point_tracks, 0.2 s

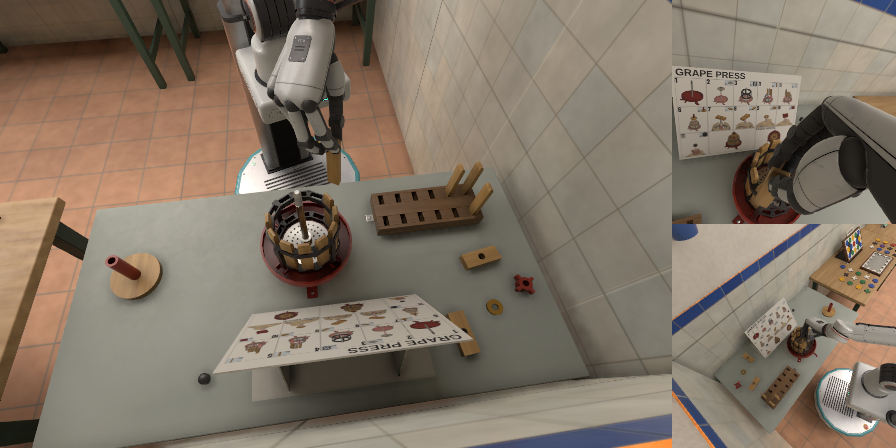R -8 -160 599, 24 56 79, -49 78 -40, 6, tips 21 52 176, 33 78 179, 9 79 178, -14 60 80, -31 60 73. Base. Camera 806, 0 -48 -88
0: (312.1, 81.1, 0.504)
1: (334.2, 134.5, 0.604)
2: (327.6, 143.5, 0.594)
3: (0.021, 0.052, 0.176)
4: (0.033, 0.078, 0.179)
5: (0.009, 0.079, 0.178)
6: (-0.014, 0.060, 0.080)
7: (-0.031, 0.060, 0.073)
base: (0.000, 0.000, 0.000)

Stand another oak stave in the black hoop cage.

0: (289.1, 81.2, 0.498)
1: (314.3, 135.5, 0.598)
2: (309.6, 142.8, 0.589)
3: (0.024, 0.078, 0.166)
4: (0.031, 0.065, 0.173)
5: (0.008, 0.067, 0.172)
6: (-0.014, 0.060, 0.079)
